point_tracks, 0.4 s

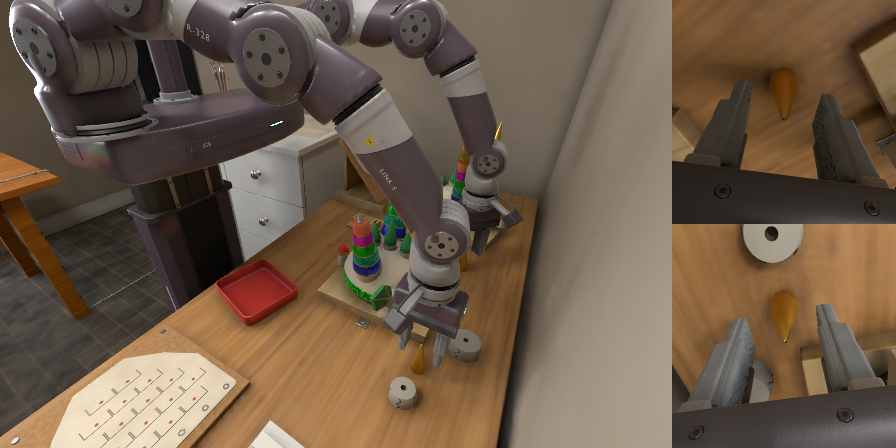R 139 199 503, 3 86 51, -83 -26 48, 47. L 306 62 727, 2 86 52, -98 12 -17, 47. Base. Camera 1251, -3 -86 -51
0: (430.2, 290.6, 0.442)
1: (441.1, 355.3, 0.487)
2: (401.1, 336.5, 0.520)
10: (476.4, 203.9, 0.665)
11: (452.3, 251.3, 0.722)
12: (478.1, 247.4, 0.733)
base: (0.000, 0.000, 0.000)

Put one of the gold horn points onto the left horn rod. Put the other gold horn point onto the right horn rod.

0: (427.1, 310.1, 0.462)
1: (438.1, 370.5, 0.508)
2: (399.9, 351.6, 0.540)
10: (472.3, 219.4, 0.686)
11: (449.4, 264.4, 0.742)
12: (474.4, 260.3, 0.753)
